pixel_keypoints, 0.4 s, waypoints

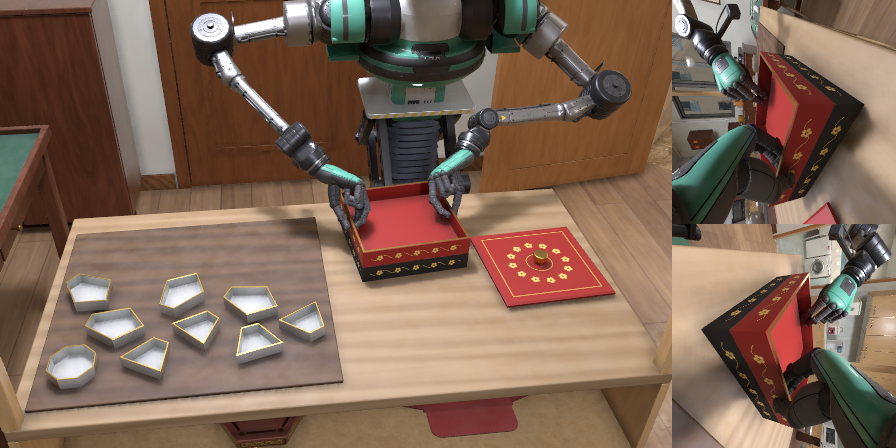R 33 0 1530, 13 98 -12, 98 -11 17, 3, tips 15 38 124, 24 56 126, 6 56 125, -10 42 56, -22 42 51. L 256 -28 1569, 13 98 -12, 98 -11 16, 3, tips 15 -39 124, 24 -57 125, 6 -56 126, -10 -42 56, -22 -42 51. Base. Camera 965, 0 -81 -59

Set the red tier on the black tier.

R507419500507500499521497500t500495500i499506500m500506499r500500503l500498502 L604403500619479500605482500t500504499i500495499m500495499r500500500l500500500
